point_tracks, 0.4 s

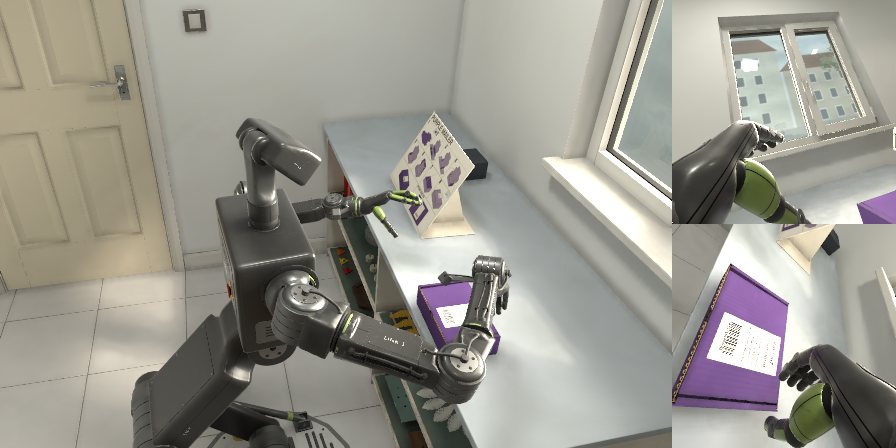R 382 238 1483, 17 91 39, 22 -42 88, 47, tips 15 16 124, 21 78 126, 4 78 125, -12 79 122, -27 81 109. L 204 -16 1716, 81 58 -9, -53 78 35, 96, tips 15 12 123, 22 -106 124, 4 -106 126, -12 -107 122, -28 -101 104. Base. Camera 1905, 1 -83 -56
0: (483.4, 276.0, 1.436)
1: (486.8, 325.1, 1.453)
2: (486.6, 310.0, 1.512)
3: (0.015, 0.016, 0.124)
4: (0.021, 0.078, 0.126)
5: (0.004, 0.078, 0.125)
6: (-0.012, 0.079, 0.122)
7: (-0.027, 0.081, 0.109)
10: (371.5, 193.7, 1.726)
11: (393.8, 232.9, 1.736)
12: (416.3, 201.8, 1.696)
13: (0.015, 0.012, 0.123)
14: (0.022, -0.106, 0.124)
15: (0.004, -0.106, 0.126)
16: (-0.012, -0.107, 0.122)
17: (-0.028, -0.101, 0.104)
base: (0.000, 0.000, 0.000)

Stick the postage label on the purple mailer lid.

0: (488.8, 284.2, 1.395)
1: (486.3, 335.8, 1.412)
2: (492.6, 317.3, 1.477)
3: (0.015, 0.008, 0.124)
4: (0.021, 0.085, 0.126)
5: (0.004, 0.085, 0.125)
6: (-0.012, 0.086, 0.122)
7: (-0.028, 0.088, 0.109)
10: (371.4, 193.7, 1.726)
11: (393.7, 232.9, 1.736)
12: (416.3, 201.8, 1.696)
14: (0.021, -0.106, 0.124)
15: (0.004, -0.107, 0.126)
17: (-0.028, -0.104, 0.102)
